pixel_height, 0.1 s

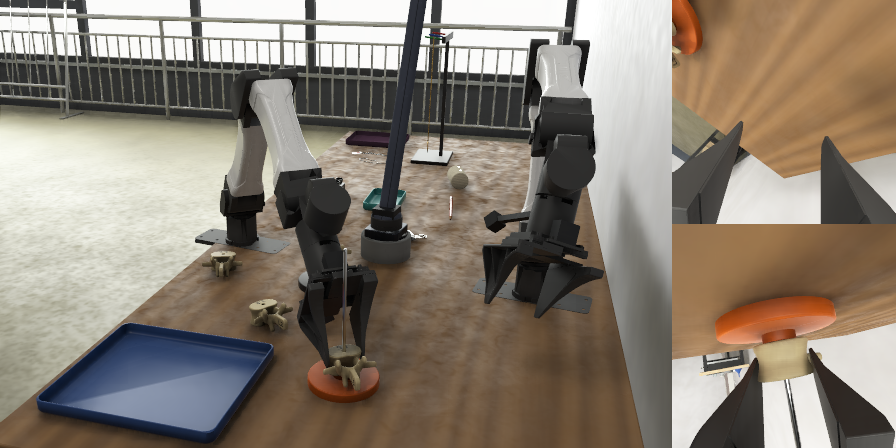R 14 498 832, 27 55 -79, 95 -1 31, 47. L 248 428 859, -26 87 -41, 94 33 11, 75. Camera 538, 0 34 94, 100 -1 0

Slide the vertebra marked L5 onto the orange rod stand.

R343355041500500500513
